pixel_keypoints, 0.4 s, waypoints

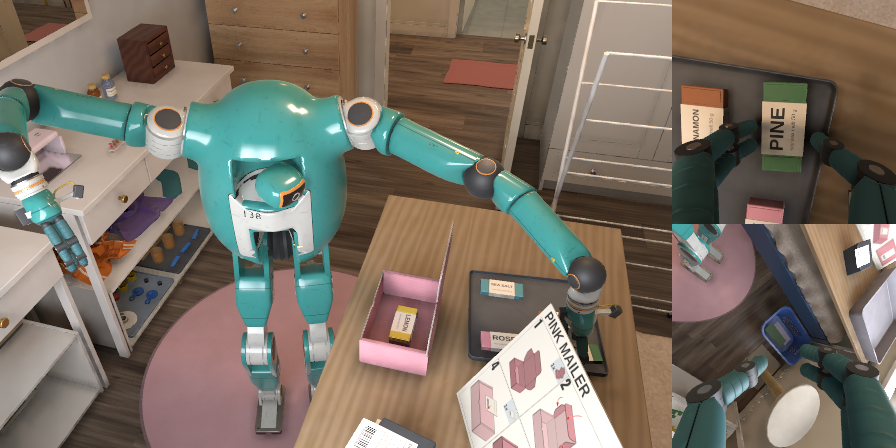R -513 71 1138, 39 88 28, 53 4 -85, 35, tips 0 -27 146, 12 25 147, -12 25 147. L 532 278 1295, 16 76 63, -8 65 -76, 58, tips 0 38 145, 12 -37 146, -12 -37 146. Base. Camera 1061, -2 -78 -62

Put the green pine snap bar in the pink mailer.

R207471500237550502241554498t500500500i500500500m500500500 L740635504738707506730668502t500499501i500502500m500502500 B500500500
